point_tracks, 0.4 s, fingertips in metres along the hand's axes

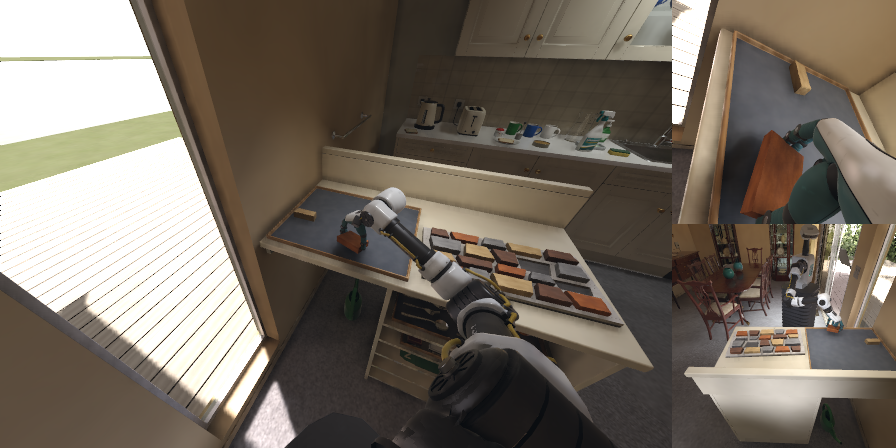R 62 53 785, -2 79 61, -64 -48 60, 82, tips 15 0 125, 23 98 126, 6 96 125, -9 40 61, -21 39 54. Base. Head -38 36. Camera 1463, 2 -79 -61
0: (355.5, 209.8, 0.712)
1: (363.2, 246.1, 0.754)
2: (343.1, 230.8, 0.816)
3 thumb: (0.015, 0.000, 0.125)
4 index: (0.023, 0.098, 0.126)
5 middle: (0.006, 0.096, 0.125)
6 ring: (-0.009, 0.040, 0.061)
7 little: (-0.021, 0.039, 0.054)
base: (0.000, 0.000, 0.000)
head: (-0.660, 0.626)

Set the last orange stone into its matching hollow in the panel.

0: (359.6, 202.0, 0.705)
1: (362.4, 239.2, 0.746)
2: (351.0, 224.0, 0.810)
3 thumb: (0.018, 0.046, 0.120)
4 index: (0.022, 0.073, 0.127)
5 middle: (0.006, 0.073, 0.123)
6 ring: (-0.009, 0.040, 0.058)
7 little: (-0.021, 0.040, 0.052)
head: (-0.658, 0.626)
